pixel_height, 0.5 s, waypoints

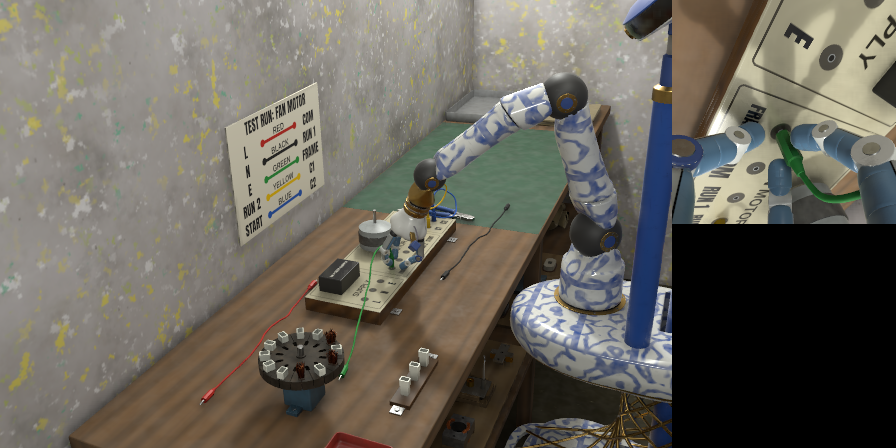R 94 805 1566, -33 92 21, -83 -39 41, 23, tips 0 -25 147, 16 5 144, -16 5 144. Base. Camera 866, -2 41 91, 100 6 0

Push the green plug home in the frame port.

R392256066485500477510t500500500i505506502m495506502 B500500500
